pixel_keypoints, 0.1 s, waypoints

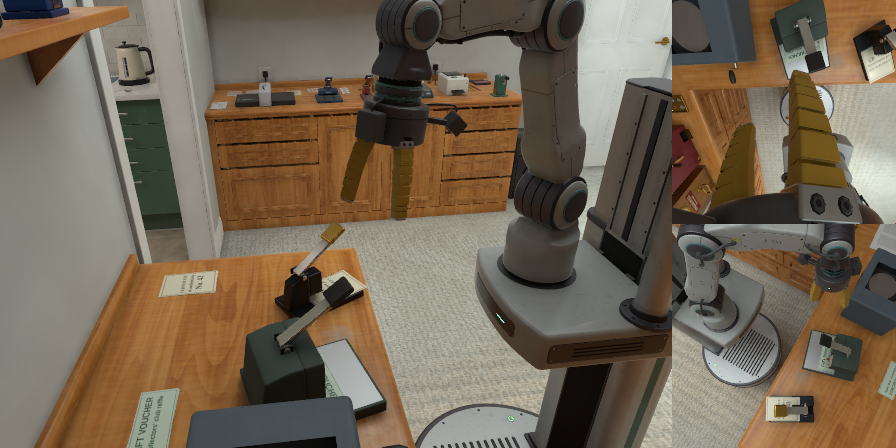R 67 -29 711, -10 91 40, -33 -40 85, 76. Camera 610, -2 -89 -46

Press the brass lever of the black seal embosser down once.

R538354606527472630512455562
